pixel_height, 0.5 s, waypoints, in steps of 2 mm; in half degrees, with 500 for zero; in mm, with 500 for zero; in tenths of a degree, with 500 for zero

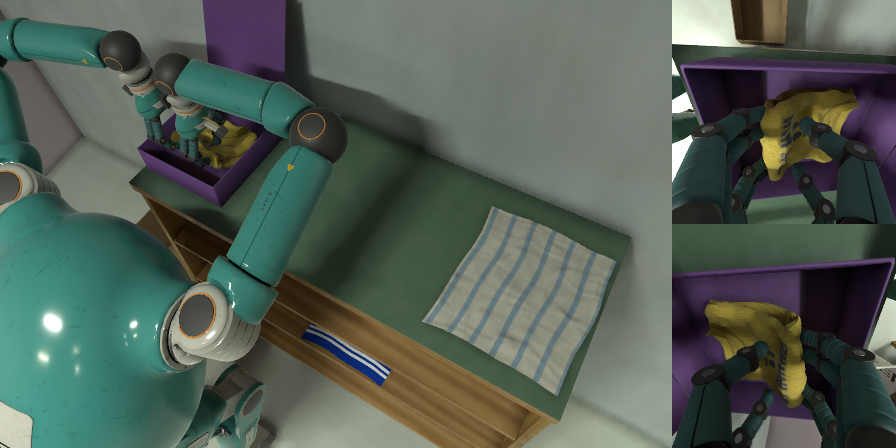R -322 836 761, -2 99 15, -53 12 -84, 34, tips 0 -26 145, 12 25 147, -12 25 147. L -393 835 807, 16 99 5, 53 -13 84, 34, tips 0 26 145, 12 -25 146, -12 -25 146. Base. Camera 1758, -5 83 55, 100 6 0

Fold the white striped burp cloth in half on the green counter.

R204151462485500510499t500500500i500500500m500500500 L175136463485500510499t500500500i500500500m500500500 B500500500
